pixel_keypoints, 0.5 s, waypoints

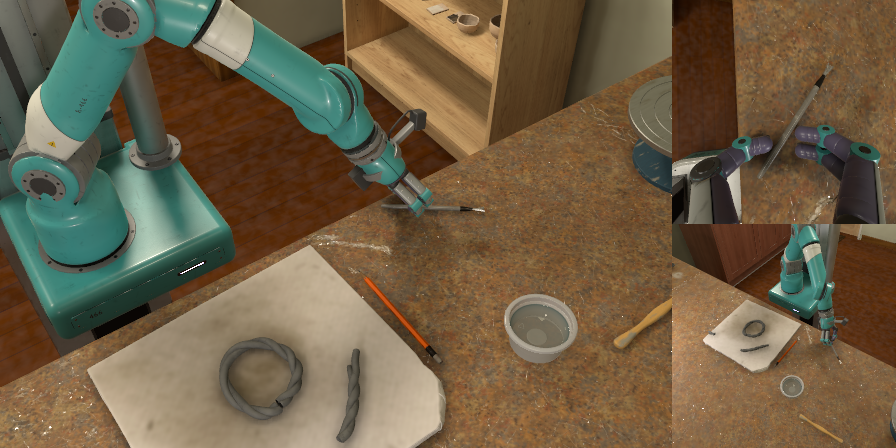R 111 -33 1096, 53 54 65, 49 42 -76, 20, tips 0 -18 108, 10 16 109, -10 16 109. Camera 791, -4 -69 -73

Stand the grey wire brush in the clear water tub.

R534398507569465505582479508t500500499i500499500m500499500
